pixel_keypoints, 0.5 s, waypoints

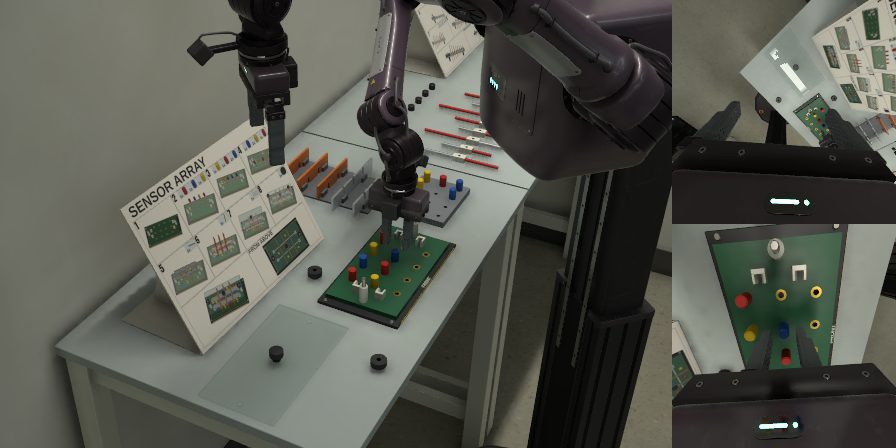R 121 33 1819, 0 83 56, 89 26 -37, 30. L -100 -125 1303, 0 83 56, -30 -54 79, 110. Base. Camera 1967, 0 -83 -56

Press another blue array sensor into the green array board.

R585395528569469524593472531 L426252500 B500500500
